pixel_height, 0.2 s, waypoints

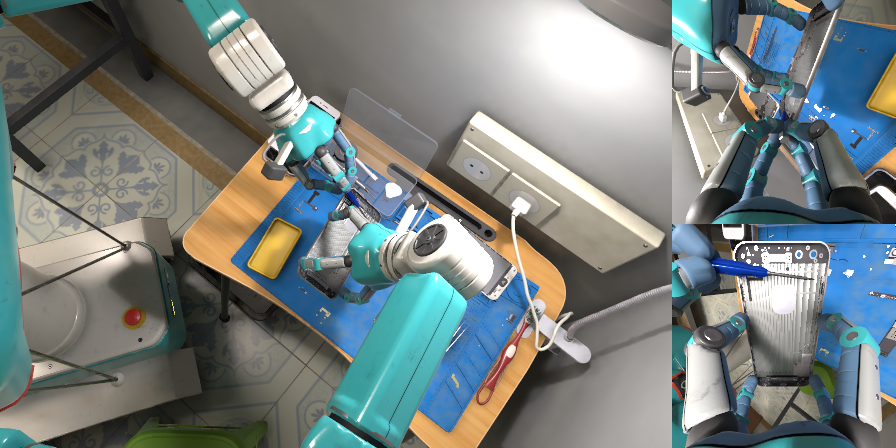R 37 655 207, -50 82 28, 15 40 -90, 96, tips 0 -55 124, 53 0 124, 0 54 123, -56 0 124. L 37 619 303, 57 71 -41, -76 27 -59, 3, tips 0 8 123, 8 0 123, 0 -8 123, -10 0 123. Base. Camera 785, 4 93 36, 100 -5 0

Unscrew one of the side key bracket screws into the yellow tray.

R339254130500500500485t500516500i473500497m500471497r529500498 L341183165532540475497t500489493i483503490m500517490r517503490 B500500500
